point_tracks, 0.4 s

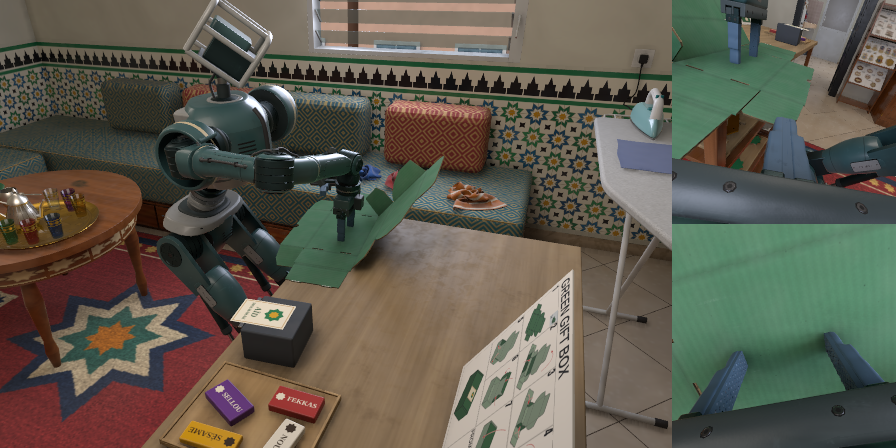R 29 16 1482, -3 87 49, 32 -45 83, 80. L -43 -108 1713, -10 59 -80, -99 -3 10, 0. Base. Camera 725, -2 -88 -47
0: (346.6, 191.2, 1.424)
1: (339.6, 236.8, 1.440)
2: (349.9, 220.9, 1.523)
10: (326.2, 172.4, 1.809)
11: (319.2, 190.7, 1.714)
12: (325.1, 190.8, 1.712)
base: (0.000, 0.000, 0.000)

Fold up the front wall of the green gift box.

0: (346.3, 195.6, 1.427)
1: (339.0, 241.0, 1.445)
2: (348.8, 224.5, 1.528)
10: (324.8, 184.7, 1.805)
11: (317.6, 202.6, 1.708)
12: (323.7, 202.7, 1.706)
